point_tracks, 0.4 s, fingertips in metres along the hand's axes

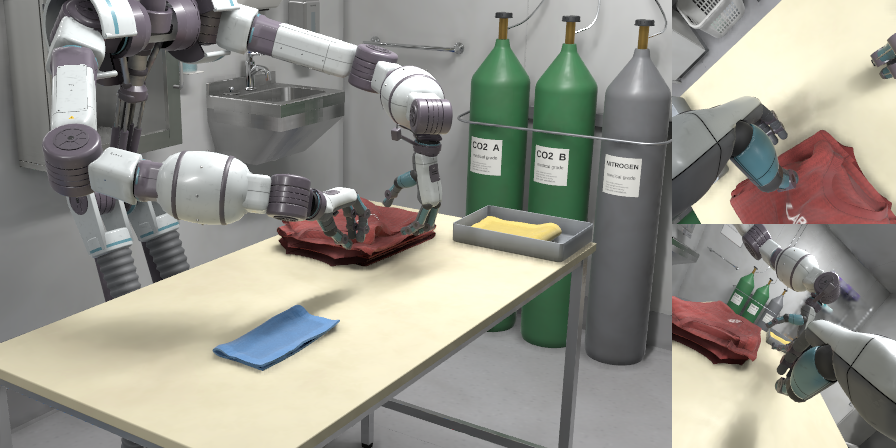R 31 28 2086, 33 72 60, 58 -66 48, 6, tips 21 44 153, 29 72 154, 6 71 155. L 150 -22 2272, -53 57 63, -56 -79 24, 60, tips 21 -18 153, 30 -98 155, 6 -99 155. Base. Camera 764, 0 -96 -29
0: (331.0, 195.1, 2.014)
1: (345.8, 240.1, 2.080)
2: (352.8, 232.0, 2.092)
3 thumb: (0.021, 0.044, 0.153)
4 index: (0.029, 0.072, 0.154)
5 middle: (0.006, 0.071, 0.155)
10: (427.9, 183.6, 2.196)
11: (388.5, 200.3, 2.282)
12: (408.0, 227.1, 2.262)
13 thumb: (0.021, -0.018, 0.153)
14 index: (0.030, -0.098, 0.155)
15 middle: (0.006, -0.099, 0.155)
base: (0.000, 0.000, 0.000)

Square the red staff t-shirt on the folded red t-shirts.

3 thumb: (0.021, 0.045, 0.153)
4 index: (0.029, 0.071, 0.154)
10: (423.0, 189.9, 2.208)
11: (382.0, 205.2, 2.289)
12: (401.4, 232.2, 2.274)
13 thumb: (0.021, -0.017, 0.153)
